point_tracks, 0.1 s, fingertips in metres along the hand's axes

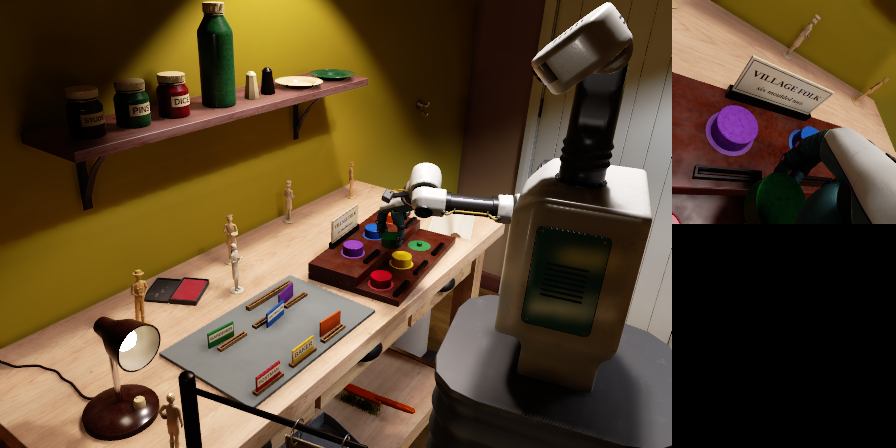R 149 36 1576, -2 91 42, -53 -37 77, 48, tips 14 14 124, 24 76 125, 6 77 125, -10 43 56, -22 42 51. Base. Camera 1684, 2 -91 -42
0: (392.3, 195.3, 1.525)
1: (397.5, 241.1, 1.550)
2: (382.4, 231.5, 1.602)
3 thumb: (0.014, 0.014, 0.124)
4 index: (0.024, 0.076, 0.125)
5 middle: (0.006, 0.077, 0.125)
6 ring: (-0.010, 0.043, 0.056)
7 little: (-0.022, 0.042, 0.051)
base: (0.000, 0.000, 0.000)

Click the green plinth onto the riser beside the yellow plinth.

0: (400.9, 189.6, 1.555)
1: (402.7, 233.9, 1.583)
2: (393.8, 226.1, 1.628)
3 thumb: (0.016, 0.047, 0.117)
4 index: (0.022, 0.060, 0.122)
5 middle: (0.005, 0.059, 0.120)
